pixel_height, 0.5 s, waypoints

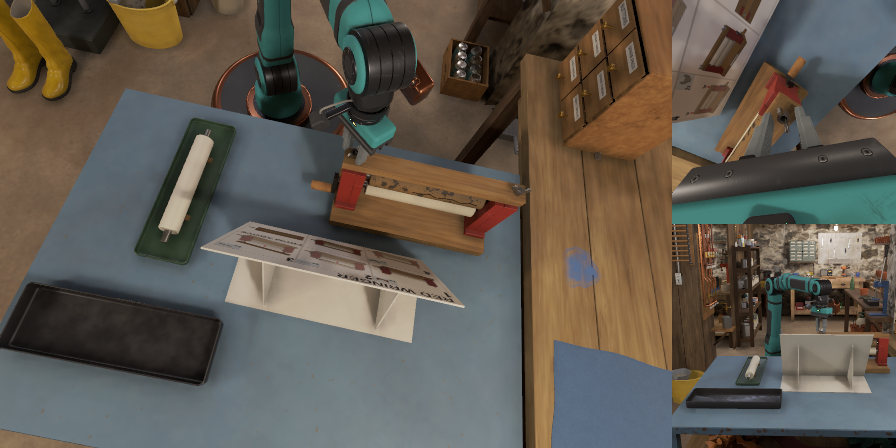R 96 584 385, 0 100 0, -61 0 79, 31. Camera 805, 9 93 36, 99 -10 0

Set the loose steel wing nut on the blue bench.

R355145235500500500469
